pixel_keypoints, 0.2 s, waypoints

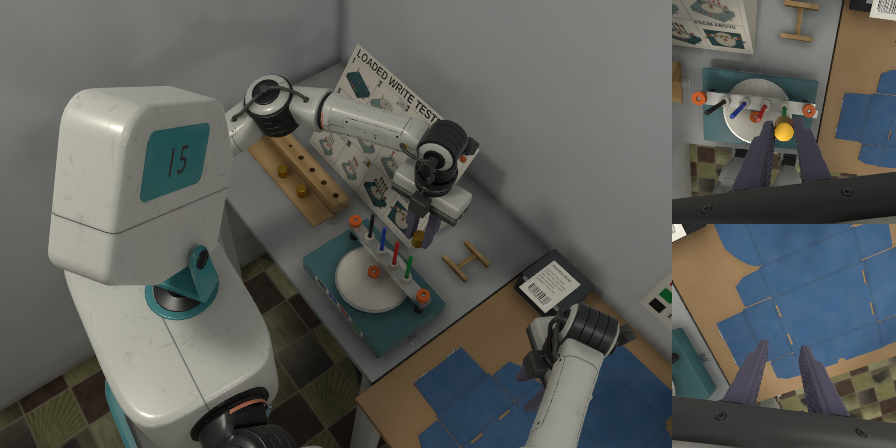R 327 283 970, -2 55 84, 11 83 -54, 40. L 159 23 1091, -2 56 83, 78 52 -33, 24. Base. Camera 1997, 2 -56 -83

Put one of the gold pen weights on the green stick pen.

R714711499 L584483519584544519567527516 B500500500
